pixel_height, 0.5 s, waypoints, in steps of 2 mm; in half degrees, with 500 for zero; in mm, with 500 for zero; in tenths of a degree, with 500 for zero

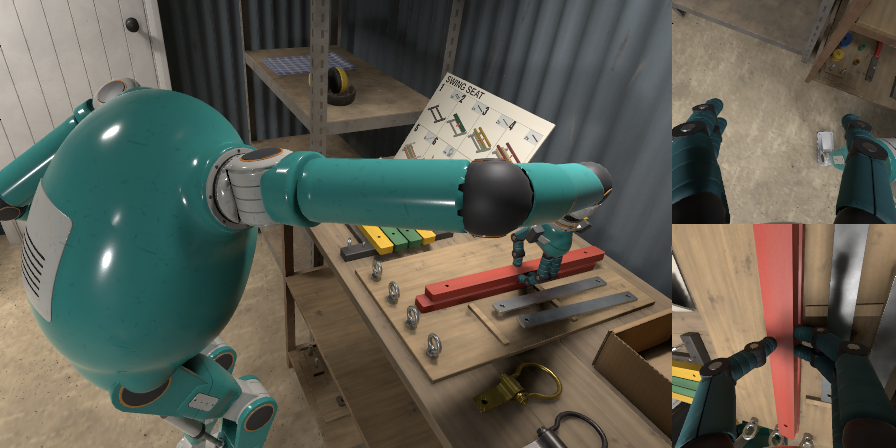R 391 567 713, -10 96 27, 34 28 -90, 17, tips 0 -16 143, 12 18 145, -12 18 145. L -429 858 1121, 39 86 33, 65 0 -76, 126, tips 0 75 145, 12 -74 147, -12 -74 147. Base. Camera 1441, 2 55 83, 100 -3 0

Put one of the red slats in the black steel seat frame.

R524256452501500501485t500529484i500476490m500477490 L185250291 B500500500
